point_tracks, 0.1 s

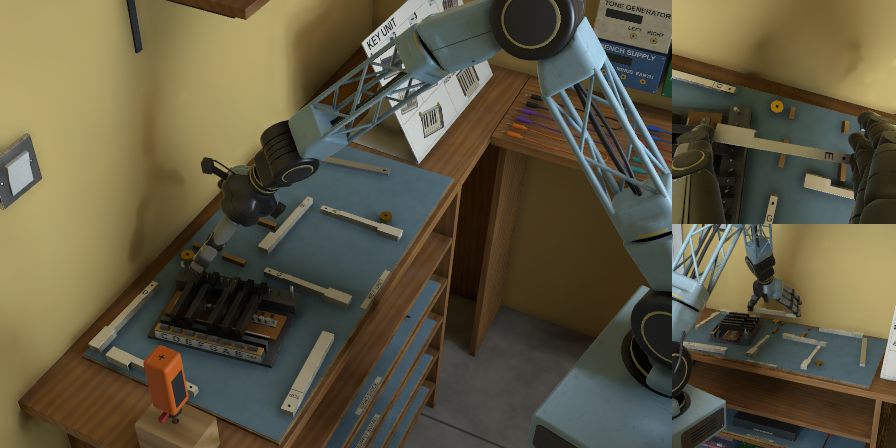R -220 6 1669, -52 45 73, 29 -71 64, 152, tips 0 -99 172, 30 98 173, 0 95 175, -30 100 173. Camera 1223, 0 -75 -67
0: (246.1, 195.9, 1.581)
1: (199.6, 260.0, 1.613)
2: (234.0, 194.4, 1.724)
3: (0.000, -0.099, 0.172)
4: (0.030, 0.098, 0.173)
5: (0.000, 0.095, 0.175)
6: (-0.030, 0.100, 0.173)

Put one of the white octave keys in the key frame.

0: (238.3, 215.0, 1.538)
1: (192.1, 282.2, 1.567)
2: (224.1, 213.0, 1.680)
3: (0.000, -0.094, 0.175)
6: (-0.030, 0.095, 0.176)
